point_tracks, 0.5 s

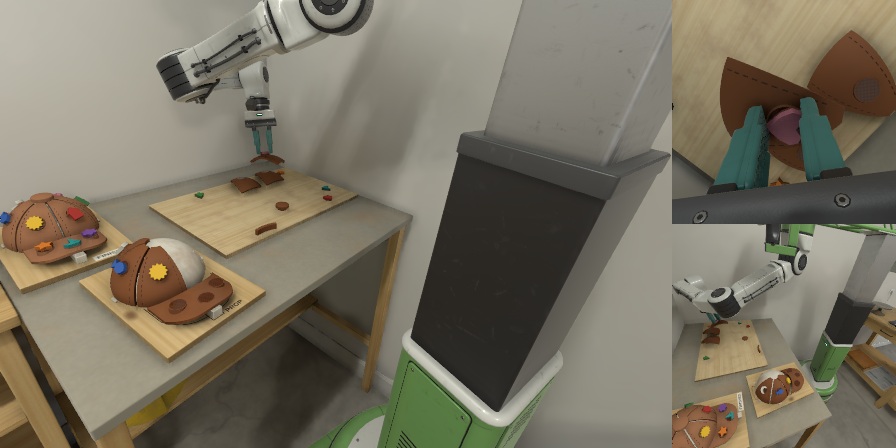R -231 -240 1078, 8 97 25, -99 11 -11, 27. Base. Camera 1304, 8 -88 -47
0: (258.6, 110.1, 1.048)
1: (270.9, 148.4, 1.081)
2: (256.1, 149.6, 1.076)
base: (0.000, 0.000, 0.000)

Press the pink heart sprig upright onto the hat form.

0: (234.2, 116.4, 0.951)
1: (244.7, 158.4, 0.970)
2: (237.9, 158.8, 0.956)
